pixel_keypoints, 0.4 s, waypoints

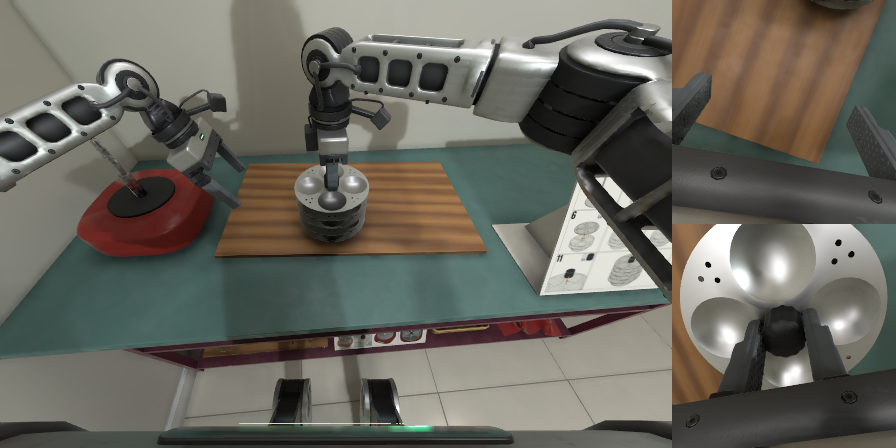R -9 -94 469, 0 64 76, 10 76 -64, 30. L -213 -87 478, 41 53 74, 18 75 -63, 110. Base. Head 0 50. Camera 454, 0 -64 -76

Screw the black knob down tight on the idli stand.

R494348501496428481494437523 L349369501397469501403411501 B500500500
